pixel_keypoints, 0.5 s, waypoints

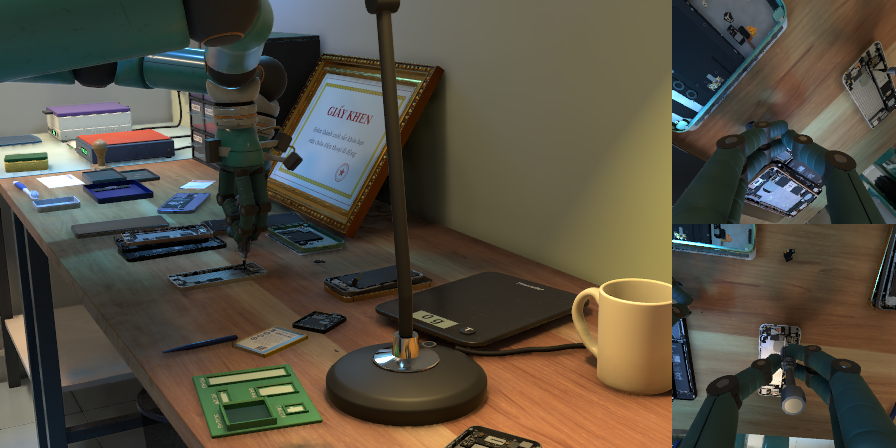R -131 8 1296, 3 97 25, 58 18 -79, 4, tips 0 -10 145, 12 11 146, -12 12 146. L -152 6 1442, -17 98 1, -34 -5 -94, 0, tips 0 6 145, 12 -4 146, -12 -3 146. Base. Camera 391, -2 -97 -25

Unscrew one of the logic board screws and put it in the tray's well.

R401378499402503497409507500t500513494i500491497m500488495 L415391500t500498499i500502499m500502500 B500500500
